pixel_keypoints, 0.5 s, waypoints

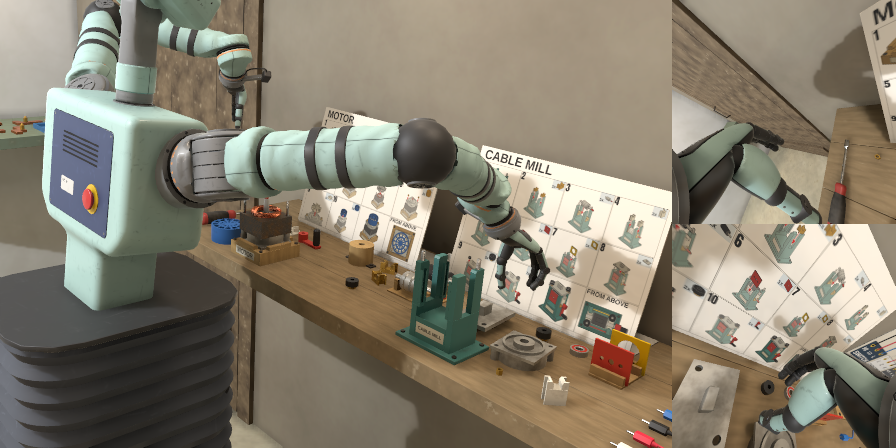R 327 106 1345, -7 95 31, 97 -1 24, 44, tips 13 11 104, 18 68 105, 3 68 105. L -240 -250 1819, -6 95 31, 12 32 -94, 81, tips 13 10 103, 18 -89 104, 3 -90 105. Base. Camera 612, 6 -95 -32

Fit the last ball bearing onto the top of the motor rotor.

R689491500662586499696585500t500500500i500500500 L402272501401352500402340500t500500500i500500500m500500500 B502404499
